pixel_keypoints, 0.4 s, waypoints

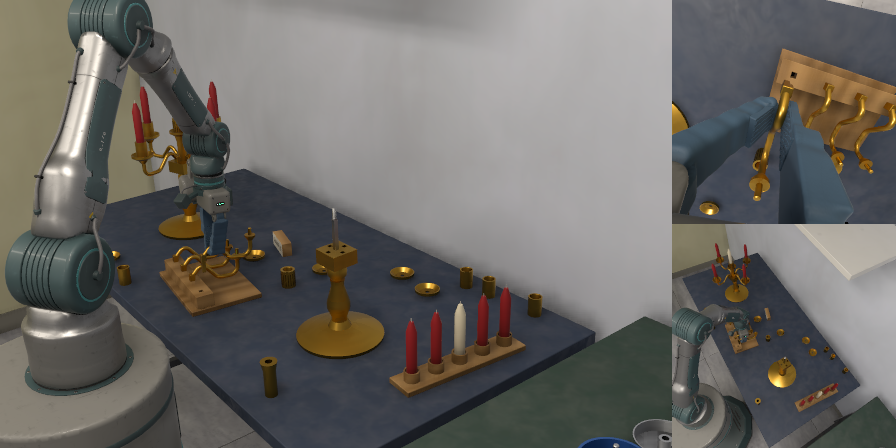R -265 56 1724, 0 93 36, -48 -32 82, 9. Base. Camera 841, -5 -92 -39

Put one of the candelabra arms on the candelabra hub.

R421403450427489453422485449 B500500500
